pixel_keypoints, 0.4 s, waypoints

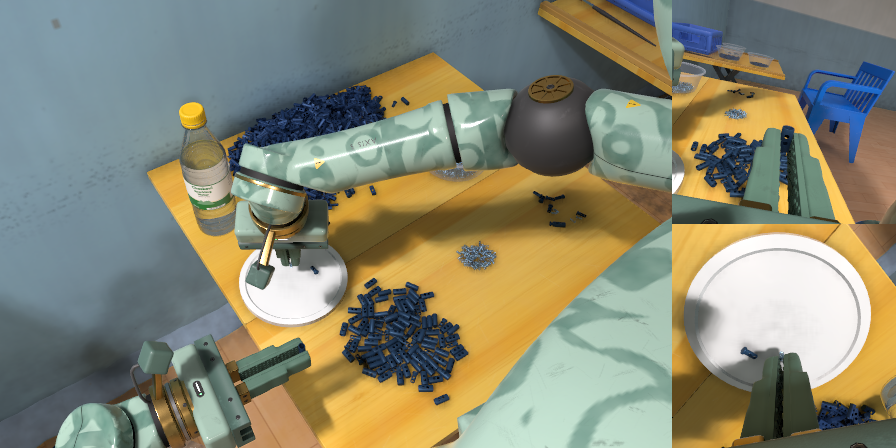R -63 45 851, 3 45 89, -100 1 2, 2. L -44 143 671, 88 -36 29, 47 67 -58, 8. Camera 728, -2 -65 -76

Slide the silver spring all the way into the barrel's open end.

R440447329462522352440522352 L355768500464706503456684496
